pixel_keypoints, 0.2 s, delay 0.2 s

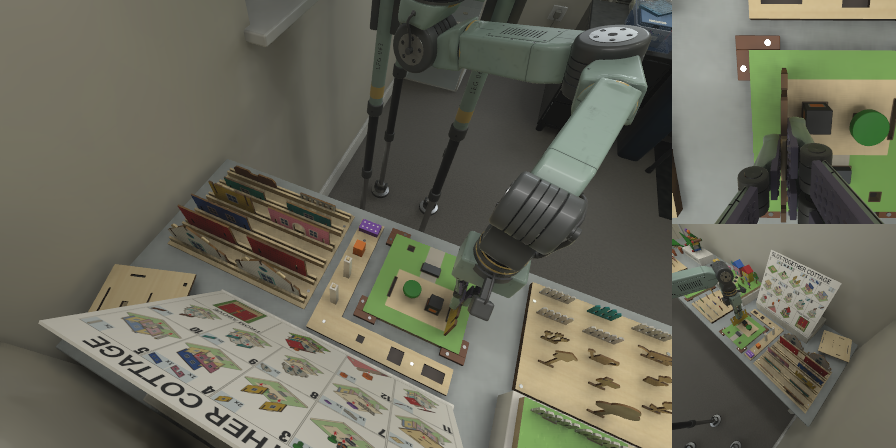R 216 122 562, 1 55 84, -90 -36 24, 3. Base. Camera 621, -1 -55 -83

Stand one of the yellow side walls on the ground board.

R650562510629610510618604508 B500500500
